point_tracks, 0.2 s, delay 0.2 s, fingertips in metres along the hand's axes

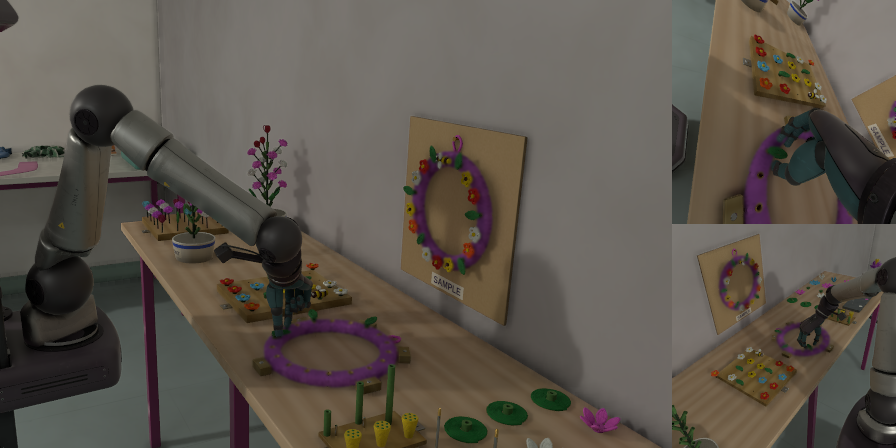R -105 194 1204, -3 96 27, 10 -26 96, 29, tips 14 25 125, 24 68 125, 6 68 125, -10 40 63, -22 40 56. Base. Camera 557, 3 -96 -26
0: (280.7, 265.4, 1.172)
1: (277.7, 330.4, 1.180)
2: (282.2, 319.8, 1.227)
3 thumb: (0.014, 0.025, 0.125)
4 index: (0.024, 0.068, 0.125)
5 middle: (0.006, 0.068, 0.125)
6 ring: (-0.010, 0.040, 0.063)
7 little: (-0.022, 0.040, 0.056)
base: (0.000, 0.000, 0.000)

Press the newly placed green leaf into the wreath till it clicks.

0: (277.1, 259.0, 1.190)
1: (274.2, 323.0, 1.199)
2: (278.7, 312.9, 1.245)
6 ring: (-0.010, 0.040, 0.066)
7 little: (-0.022, 0.040, 0.058)
